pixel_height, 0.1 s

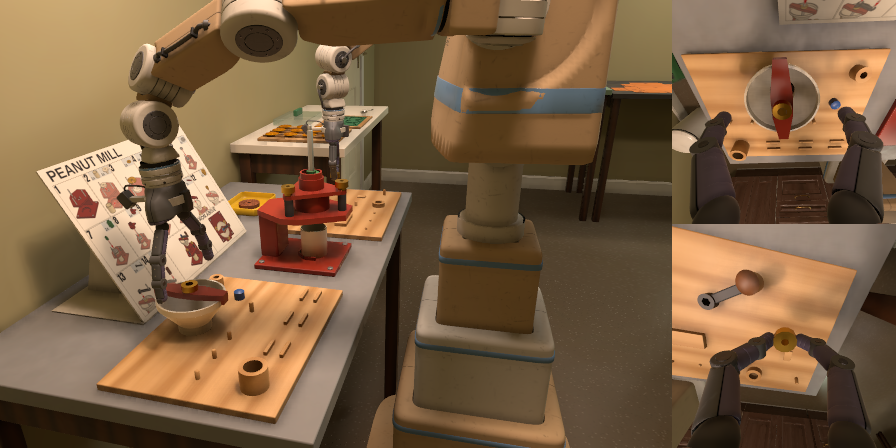R -11 392 1371, 0 100 0, 10 0 99, 21, tips 0 -18 146, 0 19 147. L -246 365 727, 10 99 -3, 25 0 97, 126, tips 0 72 146, 0 -72 147. Base. Camera 478, -1 37 93, 100 2 0

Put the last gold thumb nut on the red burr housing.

R331167109500483500485t500513495i500479492 L185271112t500499500i500500500 B500500500
